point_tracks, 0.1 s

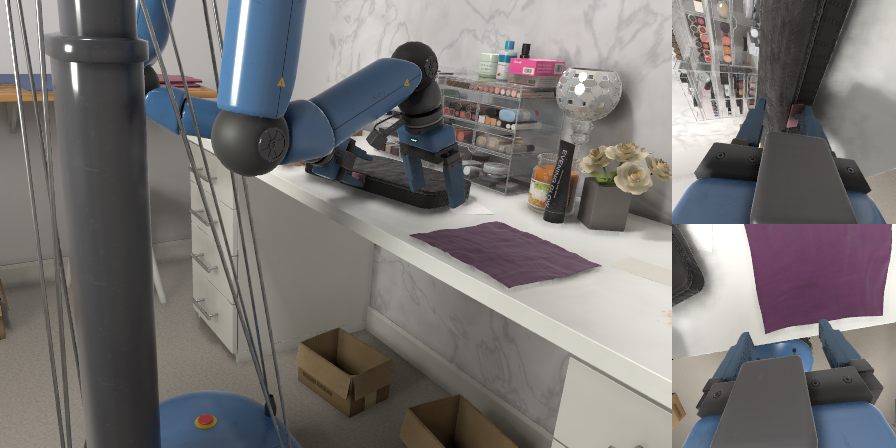R 174 -58 1042, 24 84 48, 53 31 -79, 94. L 55 -122 1344, 61 22 76, -35 94 0, 50. Base. Camera 1126, 6 -94 -32
0: (423.6, 126.2, 0.984)
1: (414.6, 181.4, 1.088)
2: (457.8, 198.6, 0.997)
10: (326.2, 152.0, 1.253)
11: (354.1, 183.4, 1.344)
12: (365.0, 154.1, 1.344)
base: (0.000, 0.000, 0.000)

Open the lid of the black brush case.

0: (423.5, 126.2, 0.984)
1: (414.5, 181.4, 1.088)
2: (457.7, 198.6, 0.997)
10: (326.3, 150.3, 1.252)
11: (354.2, 181.7, 1.343)
12: (365.1, 152.5, 1.343)
